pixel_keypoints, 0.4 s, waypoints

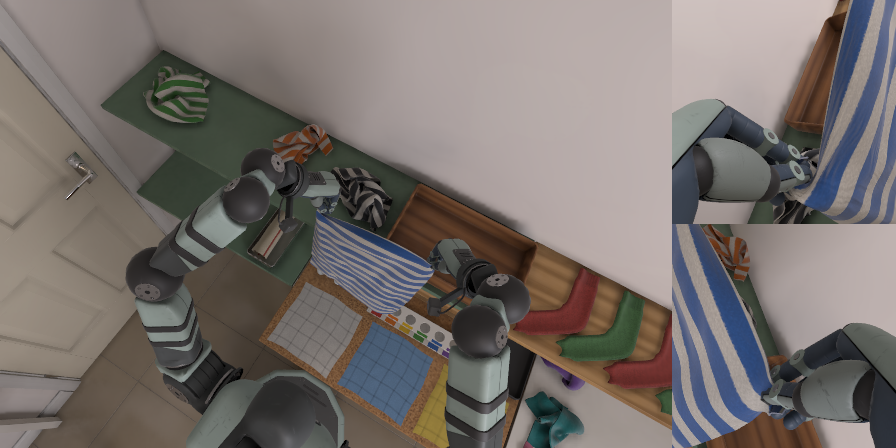R 191 82 741, -15 37 92, -9 -93 36, 0, tips 14 43 104, 19 48 107, 2 38 104, -11 38 102. L -21 -32 787, 2 47 88, -90 39 -19, 0, tips 16 -38 105, 18 -45 106, 3 -38 106, -10 -38 102. Base. Camera 1431, 6 -42 -91

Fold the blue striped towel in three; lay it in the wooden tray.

R629537499601571499599556499t503527484i496476489m502493495r500500500 L489426499487480498495475499t501470482i497521490m502509494r500500500 B514398499
